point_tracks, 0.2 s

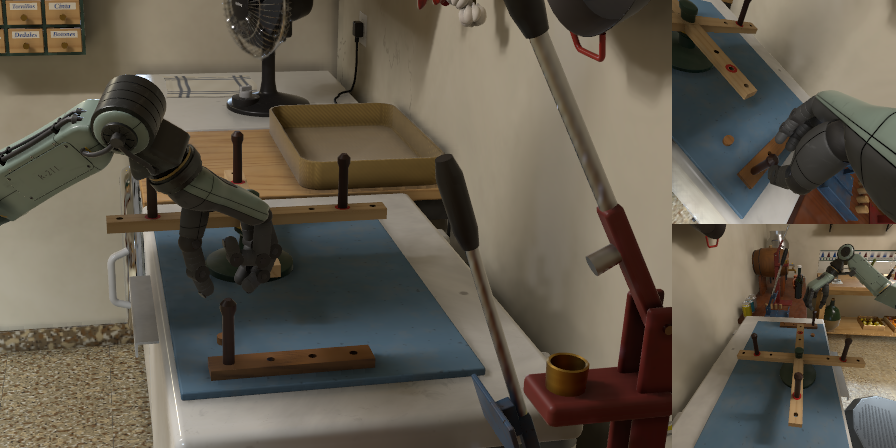R -137 69 1341, -3 94 35, 87 -15 47, 34, tips 19 30 148, 31 83 150, 8 82 150, -14 49 79. Base. Camera 681, 3 -94 -35
0: (224.2, 187.3, 1.298)
1: (205.1, 282.1, 1.328)
2: (244.5, 274.5, 1.353)
3: (0.019, 0.030, 0.148)
4: (0.031, 0.083, 0.150)
5: (0.008, 0.082, 0.150)
6: (-0.014, 0.049, 0.079)
base: (0.000, 0.000, 0.000)

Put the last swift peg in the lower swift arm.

0: (224.3, 194.4, 1.302)
1: (207.6, 288.4, 1.333)
2: (242.4, 281.6, 1.355)
3: (0.019, 0.034, 0.148)
4: (0.031, 0.079, 0.150)
5: (0.008, 0.078, 0.150)
6: (-0.013, 0.048, 0.079)
